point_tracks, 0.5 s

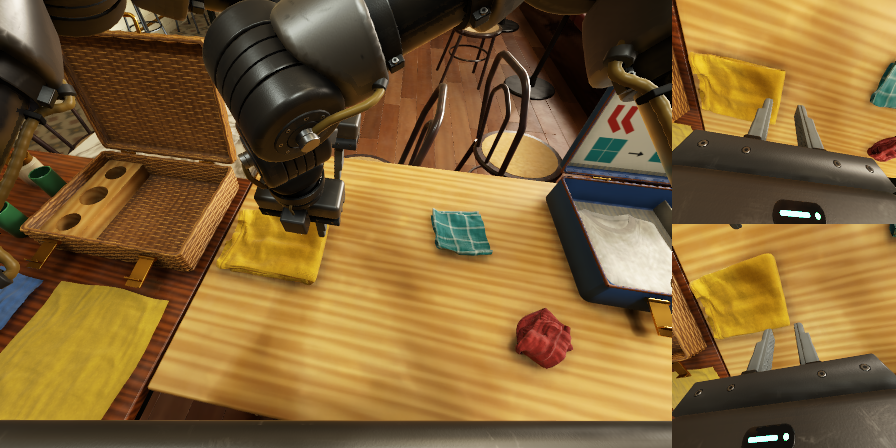R -42 5 474, 4 42 91, 98 15 -11, 29. L -18 -99 556, -1 65 76, 98 15 -12, 32. Base. Head 0 52. Camera 556, 0 -61 -79
0: (297.9, 187.6, 0.366)
1: (295.1, 224.0, 0.477)
2: (323.9, 228.5, 0.472)
10: (324.7, 113.3, 0.465)
11: (339.0, 173.4, 0.552)
12: (312.8, 170.0, 0.559)
base: (0.000, 0.000, 0.000)
head: (0.001, 0.909)

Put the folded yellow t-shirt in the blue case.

0: (299.7, 213.4, 0.401)
1: (296.4, 241.8, 0.513)
2: (323.4, 245.9, 0.508)
10: (322.8, 140.2, 0.499)
11: (336.6, 192.7, 0.587)
12: (311.9, 189.6, 0.592)
